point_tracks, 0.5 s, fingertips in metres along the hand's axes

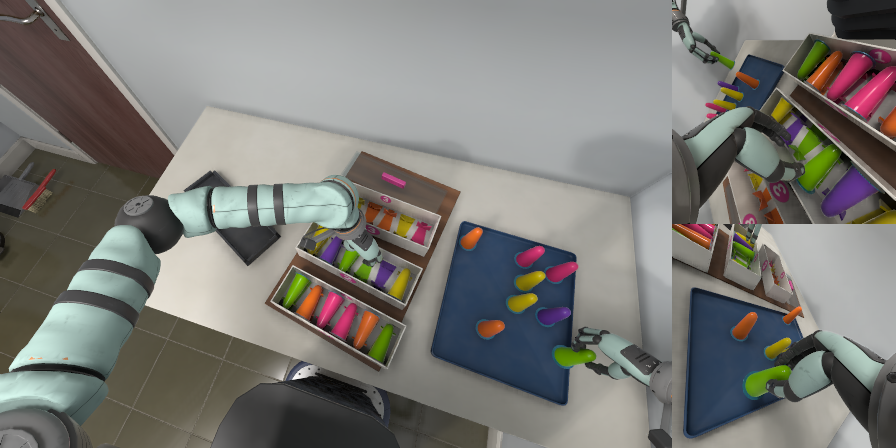R 454 239 561, 2 44 90, -35 -84 42, 17, tips 14 23 104, 18 53 105, 3 53 105. L 49 67 686, -12 25 96, -84 -53 4, 35, tips 12 -14 104, 18 -62 105, 4 -62 105. Base. Camera 760, -5 -42 -91
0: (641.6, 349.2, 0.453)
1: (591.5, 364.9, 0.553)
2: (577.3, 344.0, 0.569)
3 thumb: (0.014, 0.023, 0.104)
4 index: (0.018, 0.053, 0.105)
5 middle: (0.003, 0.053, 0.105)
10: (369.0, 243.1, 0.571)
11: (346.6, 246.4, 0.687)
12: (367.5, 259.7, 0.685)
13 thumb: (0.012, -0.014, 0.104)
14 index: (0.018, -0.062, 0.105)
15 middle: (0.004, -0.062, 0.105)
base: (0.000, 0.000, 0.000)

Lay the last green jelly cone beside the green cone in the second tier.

0: (600.5, 284.1, 0.465)
1: (545.8, 318.7, 0.553)
2: (537.1, 307.0, 0.564)
3 thumb: (0.015, 0.032, 0.102)
4 index: (0.017, 0.047, 0.103)
5 middle: (0.004, 0.051, 0.104)
10: (386.5, 277.2, 0.518)
11: (374.6, 264.8, 0.641)
12: (397.3, 279.8, 0.632)
13 thumb: (0.012, -0.015, 0.104)
14 index: (0.018, -0.061, 0.105)
15 middle: (0.004, -0.063, 0.105)
